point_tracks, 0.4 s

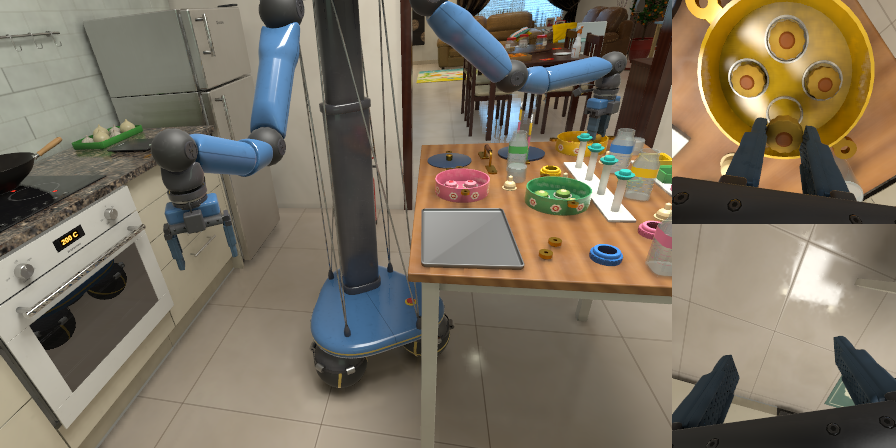R -262 64 786, 10 87 48, 94 -24 23, 94. L 893 -309 1320, 10 87 48, 92 -27 30, 34. Base. Camera 519, -10 -87 -48
0: (190.1, 201.7, 0.729)
1: (177.7, 261.7, 0.773)
2: (234.7, 247.5, 0.799)
10: (603.3, 97.2, 1.263)
11: (600.7, 131.5, 1.329)
12: (589.3, 134.7, 1.312)
base: (0.000, 0.000, 0.000)

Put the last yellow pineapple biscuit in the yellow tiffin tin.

0: (190.1, 201.8, 0.729)
1: (177.7, 261.7, 0.773)
2: (234.6, 247.5, 0.799)
10: (600.5, 109.2, 1.282)
11: (598.0, 142.5, 1.348)
12: (587.0, 145.7, 1.332)
